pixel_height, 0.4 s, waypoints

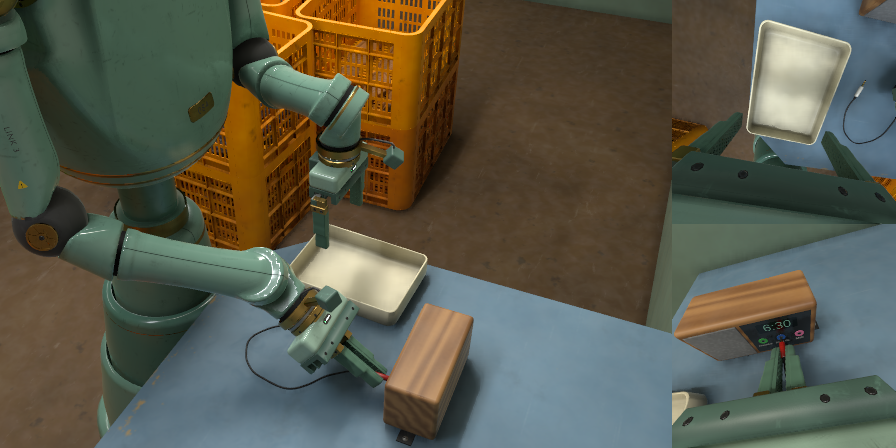R 45 851 692, 74 58 -34, -41 -1 -91, 7. L -2 774 947, 0 100 0, -46 0 -89, 110. Camera 892, -1 64 77, 100 1 0

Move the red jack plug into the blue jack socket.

R382376041500500499493 L339217118
